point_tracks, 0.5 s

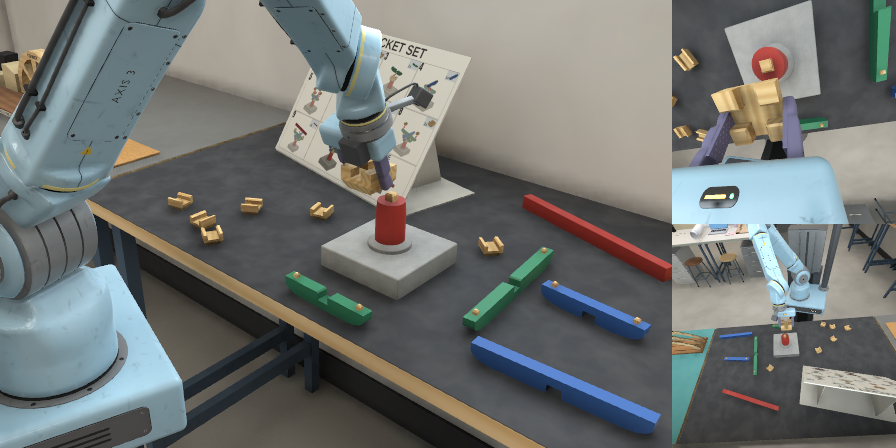R 65 -62 958, 26 71 66, 72 31 -62, 55. Base. Camera 1352, 0 -90 -45
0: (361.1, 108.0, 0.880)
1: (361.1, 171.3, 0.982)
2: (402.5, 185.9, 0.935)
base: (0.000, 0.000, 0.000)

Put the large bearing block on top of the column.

0: (369.8, 112.2, 0.877)
1: (369.1, 176.3, 0.977)
2: (408.6, 189.4, 0.935)
